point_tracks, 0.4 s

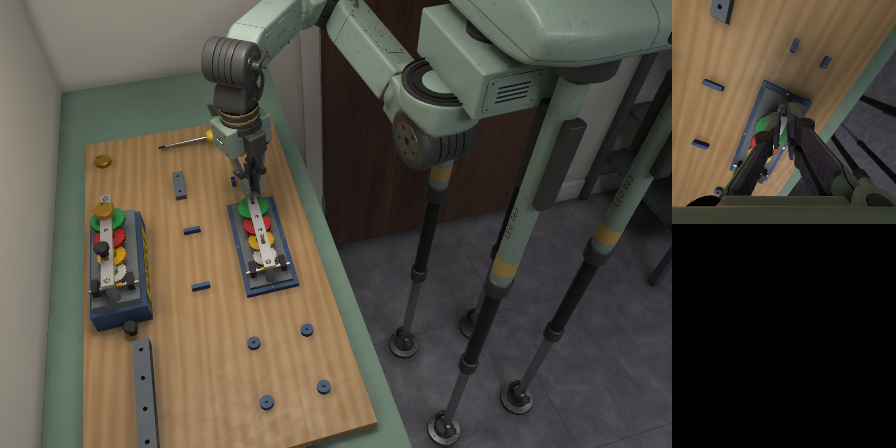R -154 -72 1001, -1 67 74, 76 -48 44, 7. Base. Camera 791, 1 -67 -74
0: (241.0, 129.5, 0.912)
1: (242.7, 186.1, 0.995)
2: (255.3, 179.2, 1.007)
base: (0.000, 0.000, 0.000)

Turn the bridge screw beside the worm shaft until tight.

0: (238.6, 130.1, 0.911)
1: (241.2, 183.9, 0.998)
2: (252.4, 182.6, 1.001)
